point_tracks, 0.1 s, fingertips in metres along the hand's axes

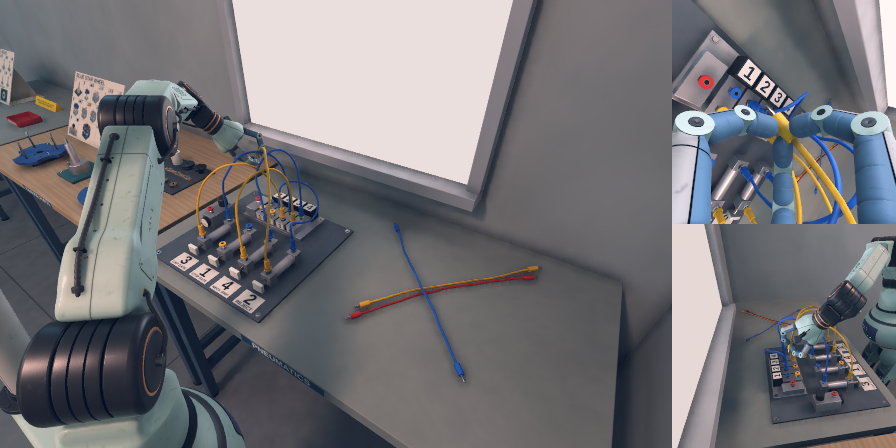R -231 -193 1060, 62 47 62, 76 -19 -62, 12, tips 0 -14 131, 12 7 132, -12 6 132. Base. Camera 693, -1 -80 -60
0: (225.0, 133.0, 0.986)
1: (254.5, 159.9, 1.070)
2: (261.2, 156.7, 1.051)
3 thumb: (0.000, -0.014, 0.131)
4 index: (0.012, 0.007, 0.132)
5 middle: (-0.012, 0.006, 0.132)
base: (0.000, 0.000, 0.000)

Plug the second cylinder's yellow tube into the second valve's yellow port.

0: (225.9, 135.5, 0.989)
1: (256.5, 162.1, 1.068)
2: (260.7, 160.0, 1.055)
3 thumb: (0.000, -0.015, 0.131)
4 index: (-0.001, 0.005, 0.124)
5 middle: (0.000, 0.005, 0.124)
